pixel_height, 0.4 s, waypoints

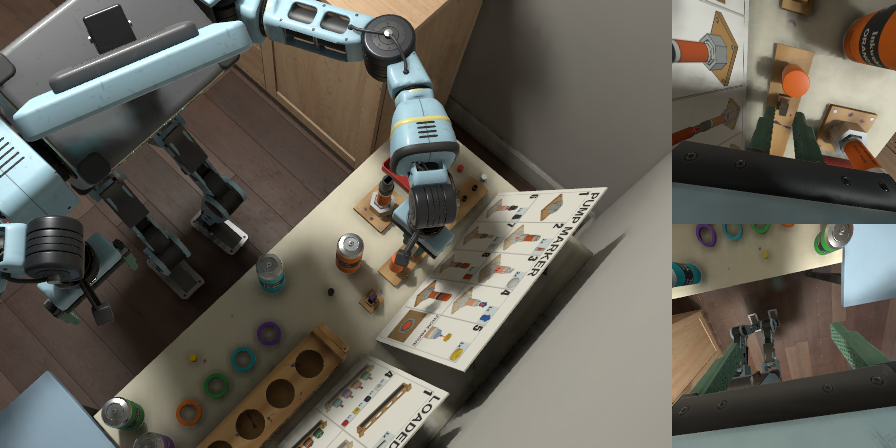R -336 1047 273, 0 100 0, -67 0 -74, 110. L 199 1262 428, 0 100 0, -72 0 70, 23. Base. Camera 1328, 3 94 35, 100 -3 0

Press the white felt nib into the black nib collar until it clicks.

R101289281 L413244060500500500500 B500500500
